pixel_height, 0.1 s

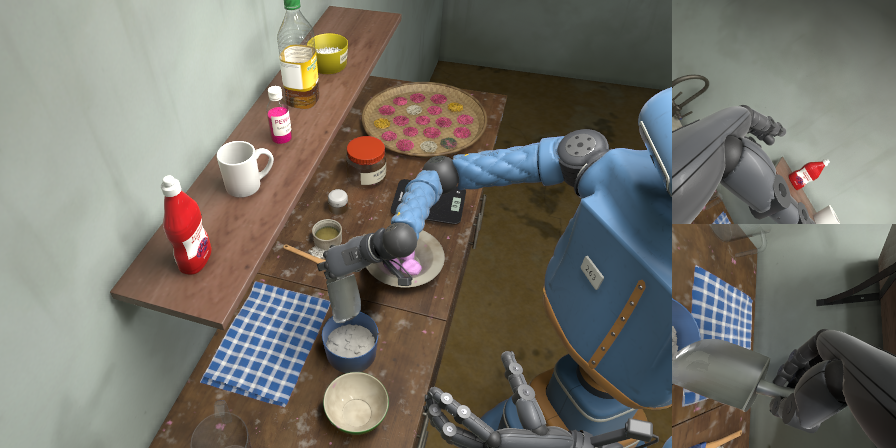R -55 1050 882, -24 76 61, -93 0 -36, 9, tips 17 33 123, 25 60 125, 6 58 124, -14 43 56. L 142 698 384, -46 -13 88, 88 1 47, 96, tips 17 13 122, 29 -106 124, 6 -107 125, -18 -107 121. Camera 1310, -4 72 70, 100 5 0

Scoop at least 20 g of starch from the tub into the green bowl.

R335271238503504501491t504525490i499486495m500489495r500499501 L472380612
